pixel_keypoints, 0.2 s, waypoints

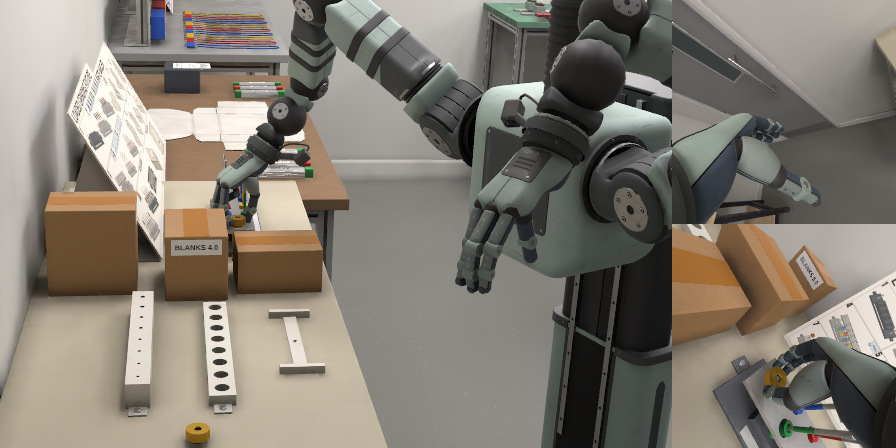R -176 -11 1994, -3 94 33, -92 11 -39, 22, tips 13 21 104, 21 55 106, 5 56 105, -9 36 47. L 158 40 1082, -4 94 33, 72 -21 66, 81, tips 13 10 103, 18 -89 104, 3 -89 105, -11 -90 102. Base. Camera 718, 4 -94 -33

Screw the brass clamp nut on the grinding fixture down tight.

R401393501408489499394490502t502529488i497484494m500485493r500500500 L672380500 B500500500
